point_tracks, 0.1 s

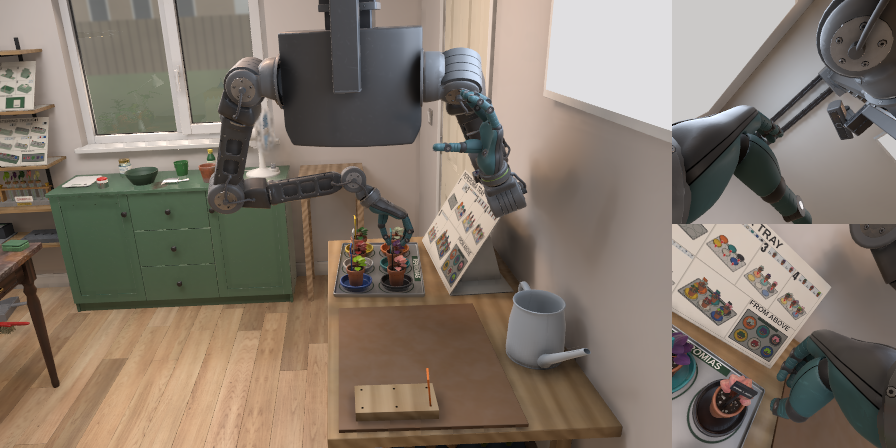R 174 48 1581, 11 96 27, 99 -8 -11, 24, tips 15 27 124, 21 66 125, 3 67 125, -12 67 122. L 233 -205 1090, -90 -28 -34, -40 83 39, 96, tips 15 12 123, 21 -106 124, 4 -106 125, -13 -107 122. Base. Camera 1688, -4 -93 -36
0: (391.3, 199.6, 1.550)
1: (387.1, 240.1, 1.584)
2: (402.3, 238.9, 1.579)
3: (0.015, 0.027, 0.124)
4: (0.021, 0.066, 0.125)
5: (0.003, 0.067, 0.125)
6: (-0.012, 0.067, 0.122)
10: (499.0, 140.6, 1.131)
11: (437.6, 146.4, 1.112)
12: (465.9, 94.4, 1.067)
13: (0.015, 0.012, 0.123)
14: (0.021, -0.106, 0.124)
15: (0.004, -0.106, 0.125)
16: (-0.013, -0.107, 0.122)
base: (0.000, 0.000, 0.000)

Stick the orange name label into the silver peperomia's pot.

0: (393.3, 206.7, 1.493)
1: (389.2, 248.6, 1.529)
2: (404.9, 247.3, 1.524)
10: (499.1, 140.7, 1.130)
11: (437.6, 146.5, 1.112)
12: (465.9, 94.4, 1.067)
